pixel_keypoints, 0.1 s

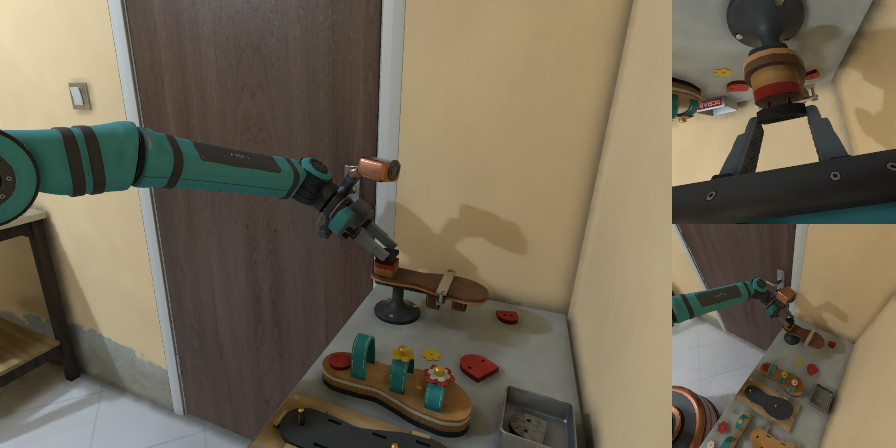R 106 53 839, 74 65 -15, 42 -29 86, 47. Camera 459, 0 -95 -32

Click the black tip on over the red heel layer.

R507489504545550510553537499
